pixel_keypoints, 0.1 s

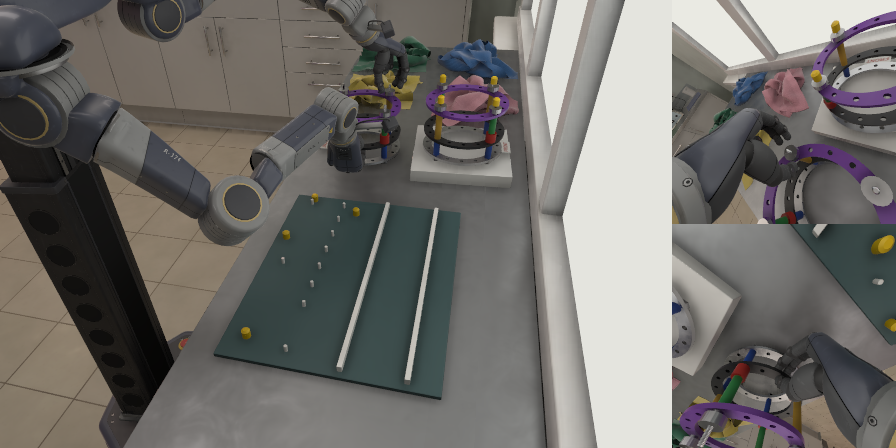R 53 -176 1176, 20 -34 92, -2 94 35, 0, tips 15 39 123, 23 54 125, 6 52 126, -10 43 56, -22 42 51. L 130 -335 1219, 5 79 62, -80 40 -45, 35, tips 15 -22 124, 24 -72 125, 6 -72 125, -10 -40 66, -22 -39 60. Base. Camera 641, -4 -79 -62

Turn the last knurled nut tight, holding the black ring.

R513403500522379500522392500t502525488i499491497m498476482r500499500l500500500 L554216500549298494557285505t500500500i500500499m500499500r500500500l500500500 B500500500
